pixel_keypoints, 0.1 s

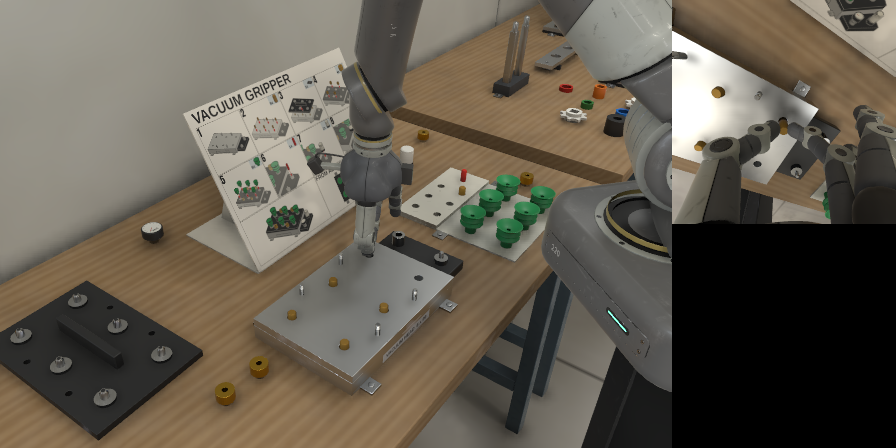R 57 24 1094, 0 81 59, 22 -58 79, 8, tips 0 -17 175, 30 99 175, 0 14 177, -30 99 175. Base. Camera 1510, 0 -83 -56

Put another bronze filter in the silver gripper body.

R534436502532529505534519499t500511495i500500500m500482492r500500500 B500500500
